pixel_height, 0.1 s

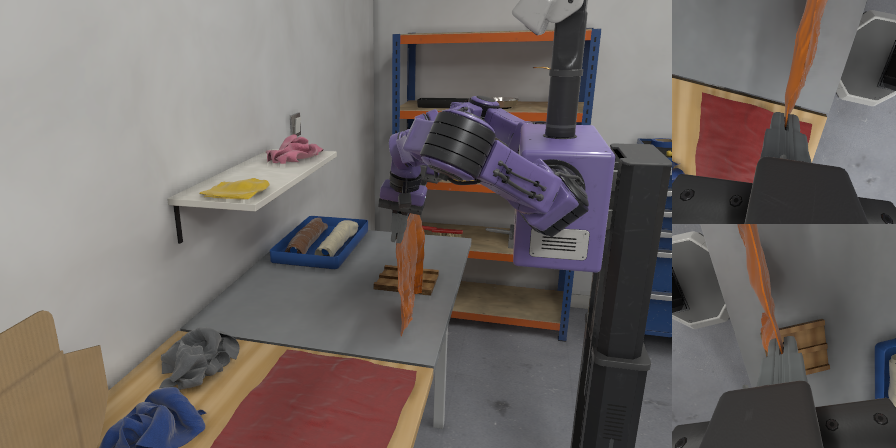R 196 450 1456, -18 98 -9, -94 -15 31, 2. L 126 445 1224, -10 98 18, 95 14 -27, 2. Base. Camera 732, -1 32 95, 100 3 0

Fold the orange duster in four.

R413216252500500499498 L395246257500500499500 B500500500
